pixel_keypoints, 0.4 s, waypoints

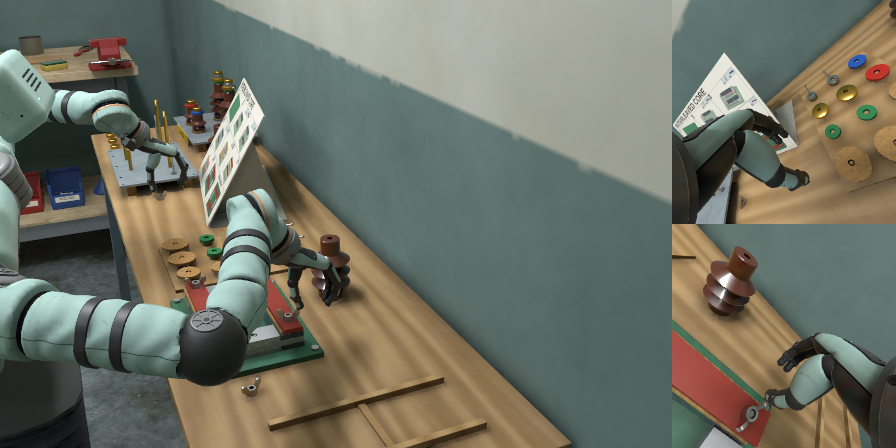R -39 129 1224, 2 91 41, 93 -16 32, 35, tips 10 16 104, 18 63 105, 4 64 106. L -367 -88 1575, 2 92 40, -80 25 -54, 53, tips 13 -7 104, 17 -72 105, 3 -72 105. Base. Camera 1493, -2 -92 -40

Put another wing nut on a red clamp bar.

R474507494459609492492598494t497499500i500500500m500500500 L325359499315444498348432500t500500500i500500500m500500500 B500500499
